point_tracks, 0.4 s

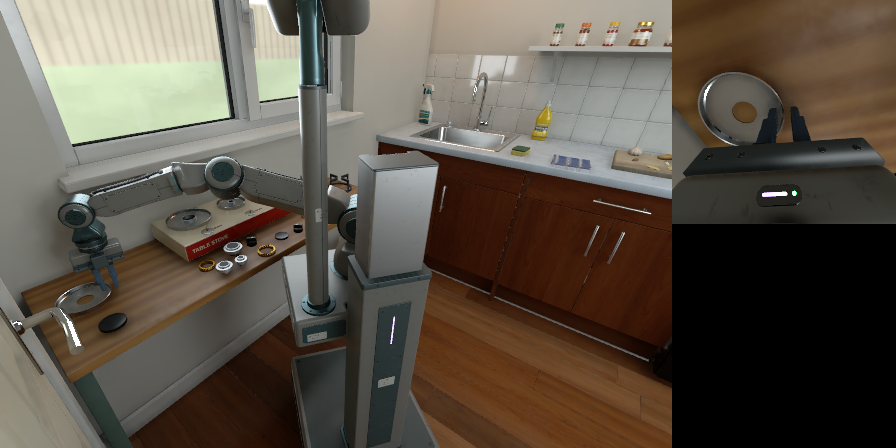R -629 165 897, 0 88 48, 76 -30 57, 19. Base. Camera 605, 0 -88 -48
0: (93.1, 245.9, 0.840)
1: (100.1, 285.4, 0.886)
2: (116.3, 279.7, 0.908)
base: (0.000, 0.000, 0.000)

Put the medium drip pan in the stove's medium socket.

0: (94.3, 248.9, 0.845)
1: (101.2, 288.0, 0.891)
2: (117.2, 282.3, 0.913)
